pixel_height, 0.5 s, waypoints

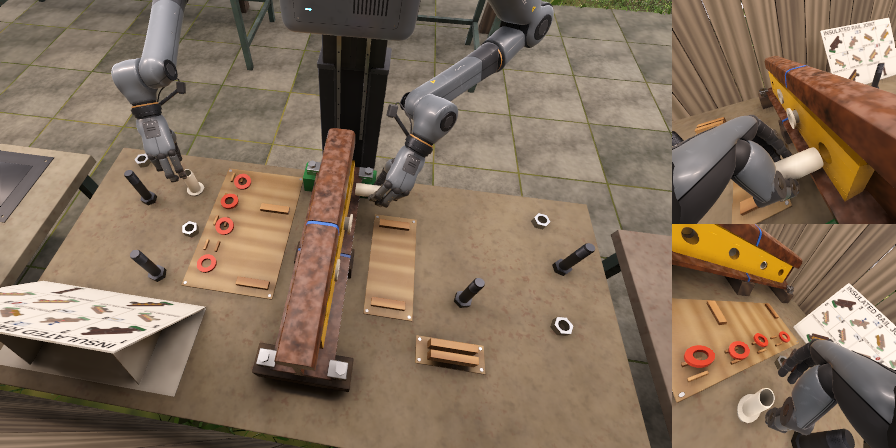R -414 689 589, 0 100 0, 28 0 -96, 48, tips 17 15 124, 26 79 125, 6 79 125, -13 40 67. L 99 680 497, -44 89 8, 18 1 98, 24, tips 16 -22 124, 25 -64 125, 6 -61 125, -14 -42 56. Base. Camera 795, 0 86 51, 100 0 0

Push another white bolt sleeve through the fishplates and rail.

R177165106500500500501t500499500i500500500m500500500r500499501 L368190117500500500486t502480495i499510497m500510496r500501502 B500500500
